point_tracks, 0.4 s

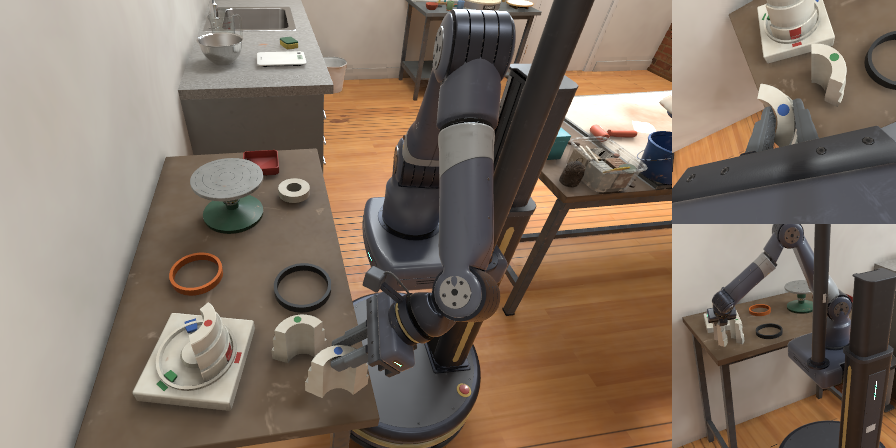R 7 203 621, -73 50 47, 4 -65 76, 25. Base. Camera 700, 3 -76 -65
0: (401.4, 323.4, 0.565)
1: (339.3, 366.1, 0.604)
2: (340.1, 340.1, 0.638)
base: (0.000, 0.000, 0.000)

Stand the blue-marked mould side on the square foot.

0: (405.8, 308.2, 0.556)
1: (342.6, 345.5, 0.604)
2: (342.8, 334.1, 0.619)
